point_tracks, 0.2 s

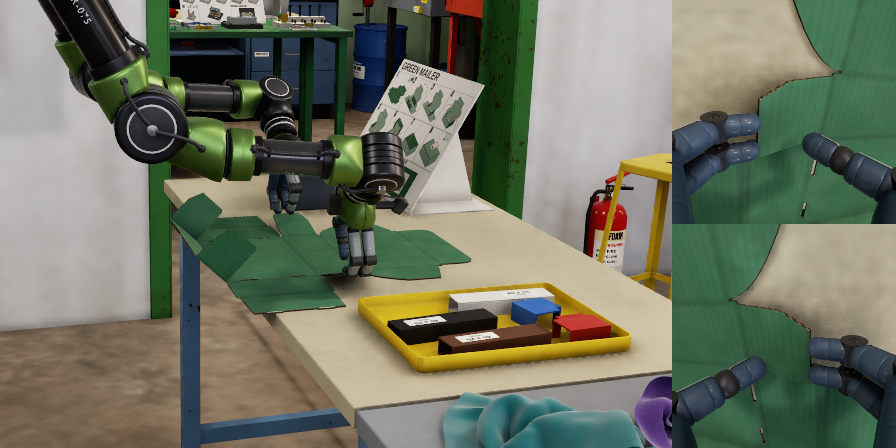R 20 69 1837, -11 87 48, 31 49 -82, 30, tips 0 -22 129, 12 25 132, -12 25 132. L -93 -19 2146, 5 100 4, 33 2 -94, 30, tips 0 22 129, 12 -25 132, -12 -25 132. Base. Camera 1384, 3 -96 -26
0: (355.5, 200.7, 1.779)
1: (342.3, 257.3, 1.857)
2: (351.9, 273.1, 1.816)
3: (0.000, -0.022, 0.129)
4: (0.012, 0.025, 0.132)
5: (-0.012, 0.025, 0.132)
10: (283.1, 150.2, 2.142)
11: (290.4, 213.0, 2.123)
12: (282.9, 212.8, 2.170)
13: (0.000, 0.022, 0.129)
14: (0.012, -0.025, 0.132)
15: (-0.012, -0.025, 0.132)
base: (0.000, 0.000, 0.000)

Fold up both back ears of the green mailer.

0: (356.6, 191.7, 1.773)
1: (341.0, 243.0, 1.858)
2: (347.1, 256.2, 1.833)
4: (0.012, 0.019, 0.130)
5: (-0.012, 0.019, 0.130)
10: (282.4, 142.1, 2.141)
11: (291.3, 202.5, 2.110)
12: (286.3, 205.5, 2.142)
14: (0.012, -0.019, 0.130)
15: (-0.012, -0.019, 0.130)
